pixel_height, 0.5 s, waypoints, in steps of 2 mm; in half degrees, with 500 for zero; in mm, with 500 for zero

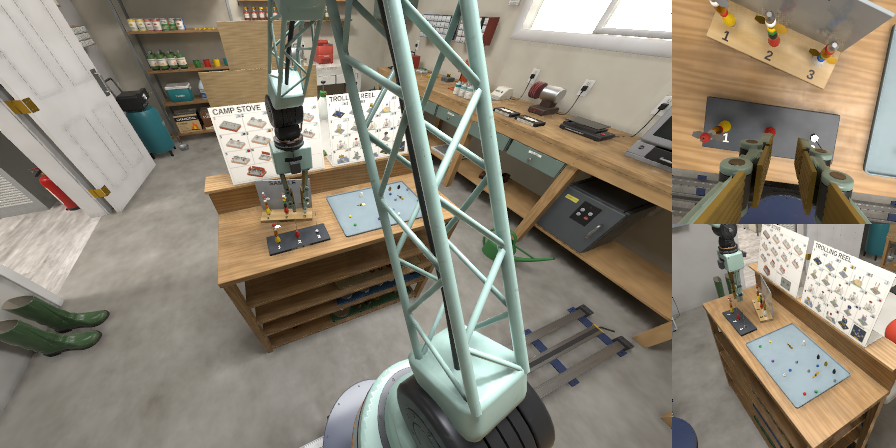R -144 546 668, 0 100 1, 94 0 35, 28. Camera 1583, 0 70 71, 100 0 0

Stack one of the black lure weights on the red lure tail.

R337188508499500500500
